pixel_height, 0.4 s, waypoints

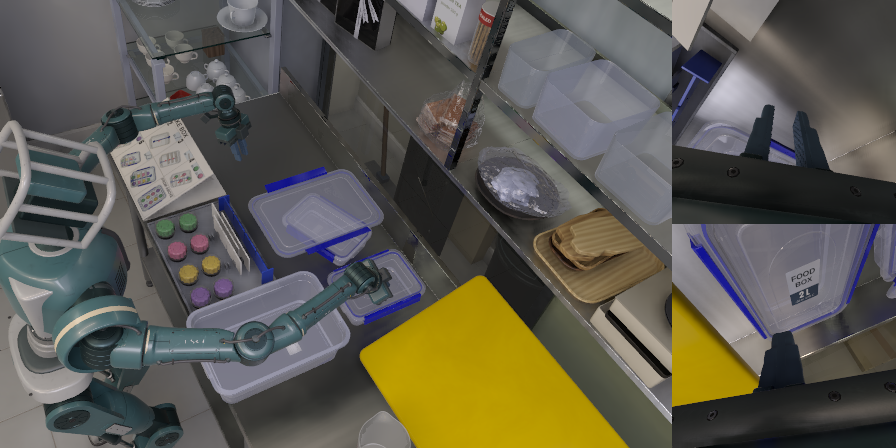R 285 1356 955, 45 76 46, -48 -22 85, 0. L -147 1359 1421, 25 96 -9, 51 -6 86, 22. Base. Camera 1508, 9 76 65, 99 -11 0

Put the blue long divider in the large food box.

R383284151 L220150155514546520500 B500500500
